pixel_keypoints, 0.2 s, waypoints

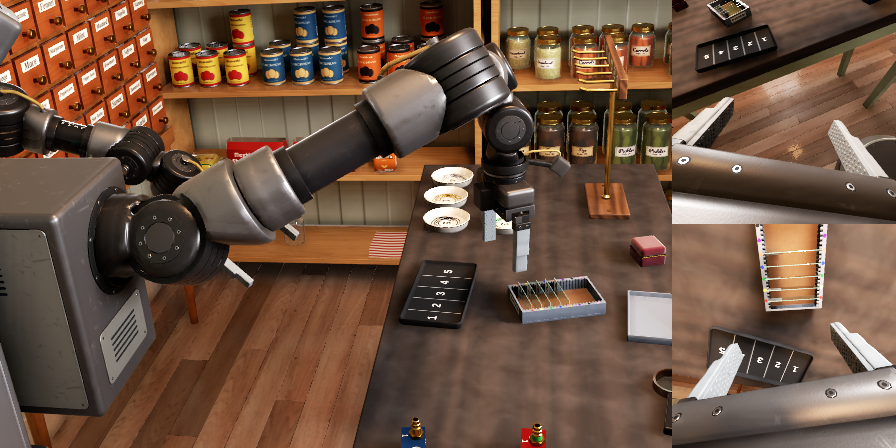R 264 38 1348, 8 90 43, 25 40 -88, 102. L -112 53 1431, 77 63 -13, -60 63 -50, 110. Camera 745, -8 -90 -43

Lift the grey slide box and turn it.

R688454499677532501700587499 L402521507442600485482533504
